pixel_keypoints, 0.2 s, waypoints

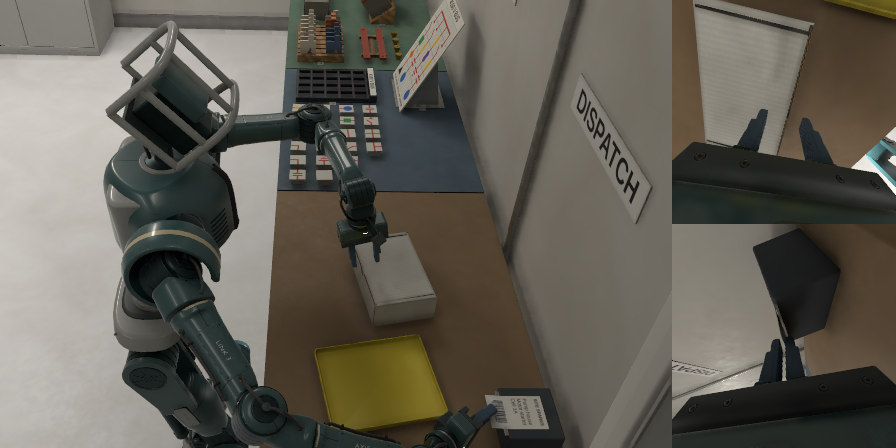R 303 375 1326, 75 -30 59, -21 74 64, 6. L 70 83 1600, 10 73 68, -97 22 -10, 45. Base. Camera 2125, 3 -75 -66

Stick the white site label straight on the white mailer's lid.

R611824500652775501648784498 L524496500 B500500500
